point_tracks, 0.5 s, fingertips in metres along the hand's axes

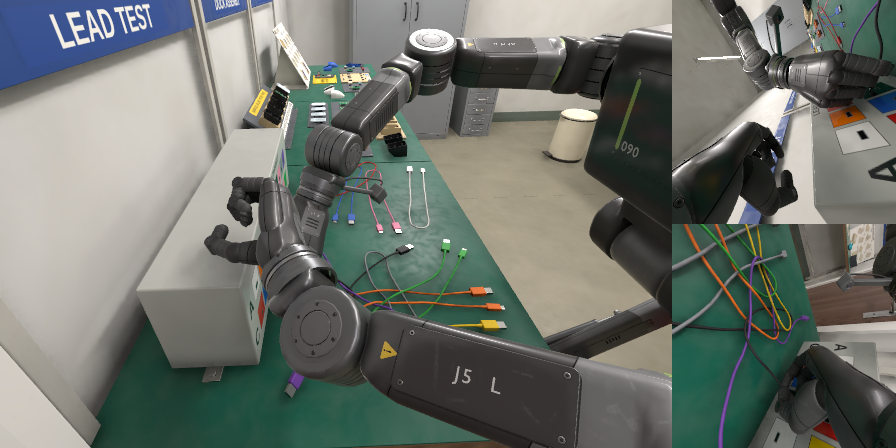R -86 86 593, -51 63 59, 4 70 -71, 0, tips 18 42 107, 19 53 108, 7 45 62, -10 44 55, -22 42 51. L -140 -9 423, -92 -16 36, -35 76 -54, 9, tips 18 -30 107, 18 -64 108, 6 -44 74, -10 -41 66, -21 -39 59. Base. Camera 431, -2 -83 -56
0: (318.9, 230.2, 0.522)
1: (284.7, 269.0, 0.600)
2: (284.1, 278.5, 0.586)
3 thumb: (0.018, 0.042, 0.107)
4 index: (0.019, 0.053, 0.108)
5 middle: (0.007, 0.045, 0.062)
6 ring: (-0.010, 0.044, 0.055)
7 little: (-0.022, 0.042, 0.051)
10: (307.8, 232.2, 0.380)
11: (212.9, 224.8, 0.415)
12: (225.8, 206.4, 0.431)
13 thumb: (0.018, -0.030, 0.107)
14 index: (0.018, -0.064, 0.108)
15 middle: (0.006, -0.044, 0.074)
16 ring: (-0.010, -0.041, 0.066)
17 little: (-0.021, -0.039, 0.059)
base: (0.000, 0.000, 0.000)

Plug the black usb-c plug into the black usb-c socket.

0: (311.3, 233.2, 0.516)
1: (277.9, 264.6, 0.602)
2: (277.2, 275.1, 0.589)
3 thumb: (0.024, 0.071, 0.079)
4 index: (0.027, 0.025, 0.081)
5 middle: (0.006, 0.045, 0.063)
10: (307.2, 232.8, 0.380)
11: (212.5, 225.3, 0.416)
12: (225.3, 207.0, 0.432)
13 thumb: (0.018, -0.030, 0.106)
14 index: (0.018, -0.063, 0.107)
16 ring: (-0.010, -0.041, 0.065)
